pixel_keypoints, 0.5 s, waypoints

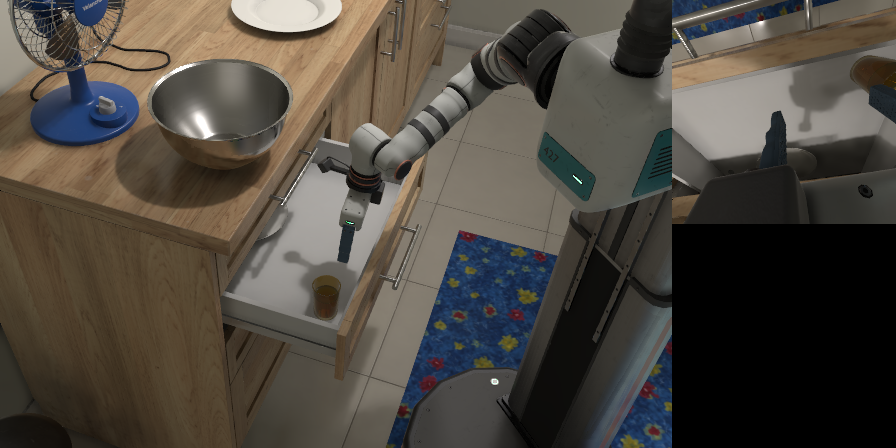R 40 -2 1544, -12 71 69, -24 65 -72, 96. Camera 1795, 4 -72 -69

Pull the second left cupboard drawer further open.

R530465521534501519520555521
